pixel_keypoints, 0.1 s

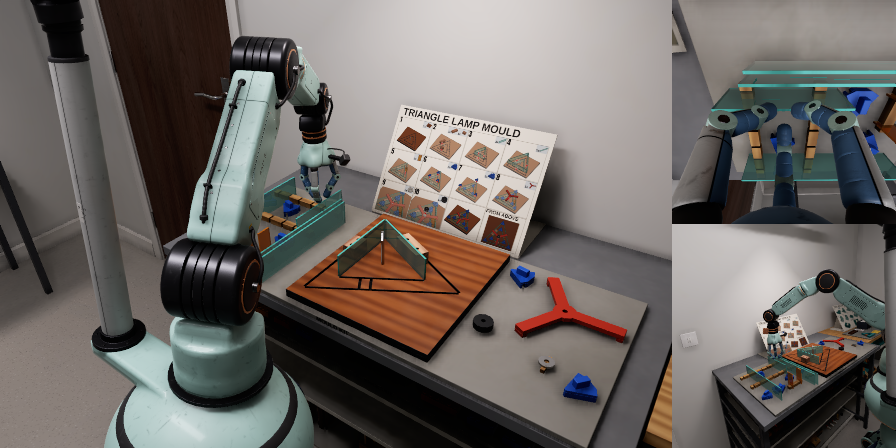R -42 -76 1386, 6 86 50, -92 24 -30, 19, tips 0 -17 146, 15 9 147, -15 9 147. Base. Camera 756, -5 -85 -52

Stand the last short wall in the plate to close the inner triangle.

R479391499492452501475458499i500500500m500500500 B500500500
